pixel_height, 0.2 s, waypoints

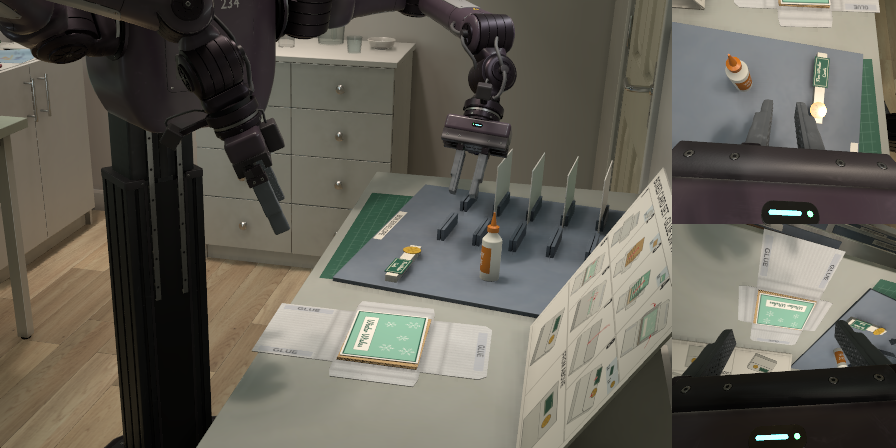R -73 396 1101, 39 92 4, -11 0 99, 110. L 223 463 1397, -25 82 -52, -94 -7 35, 24. Base. Camera 600, 1 36 93, 100 -2 0

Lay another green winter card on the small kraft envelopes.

R276207204 L467177140499501496500
